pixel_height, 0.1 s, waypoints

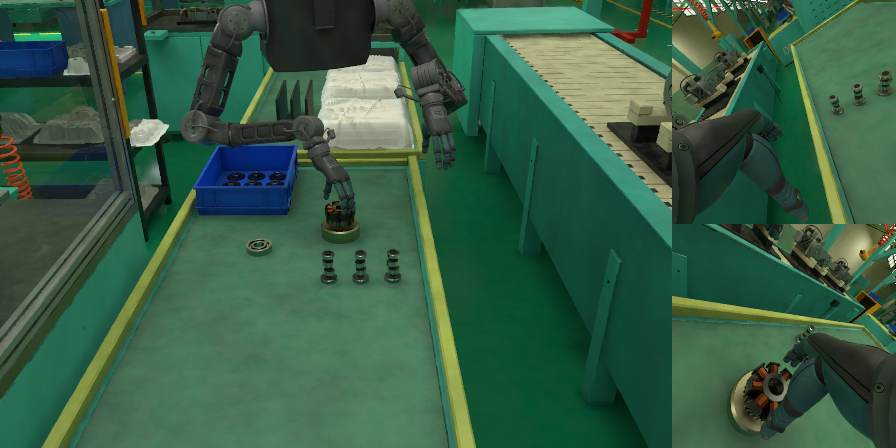R -13 766 1578, 0 100 0, 64 0 -76, 94, tips 15 -8 124, 21 101 125, 4 102 125, -13 102 122. L 250 639 1581, 0 100 0, -26 0 97, 96, tips 15 12 123, 21 -106 124, 4 -106 125, -13 -107 122. Base. Camera 874, -1 47 88, 100 3 0

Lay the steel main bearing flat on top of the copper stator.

R319196134499501500501t500500500i500500500m500500500r500499500 L432156236t500500500i500500500m500500500 B500500500
